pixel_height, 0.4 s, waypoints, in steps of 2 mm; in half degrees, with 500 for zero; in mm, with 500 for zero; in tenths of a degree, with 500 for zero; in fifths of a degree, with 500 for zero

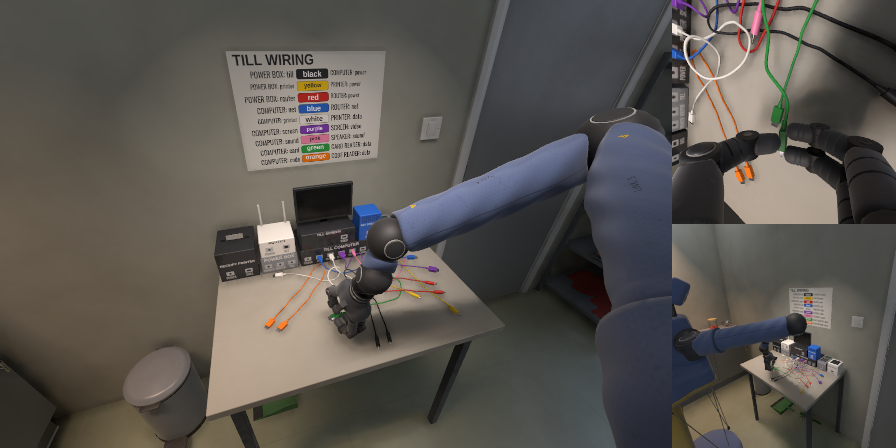R 5 649 520, -29 90 33, 53 43 -73, 4, tips 0 -16 158, 15 12 161, -15 11 161. Base. Head -17 32. Camera 1500, 0 54 84, 100 0 0

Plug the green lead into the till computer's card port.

R340324417524494519496t500507497i500494496m500494496 B500500500
